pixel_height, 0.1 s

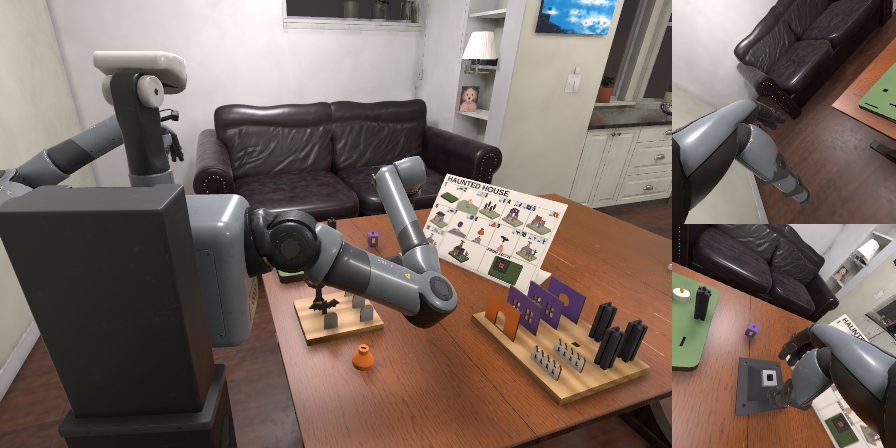R 196 457 1033, -1 100 7, 21 -7 98, 47, tips 17 15 123, 26 78 124, 6 78 124, -13 40 66. L -499 301 1097, 0 100 0, 6 0 -100, 96, tips 17 13 122, 29 -106 123, 6 -107 125, -18 -107 121. Base. Camera 673, 0 42 91, 100 -1 0

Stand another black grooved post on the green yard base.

R414223216499510499499t500500500i500500500r500500499 L170161372 B500500500
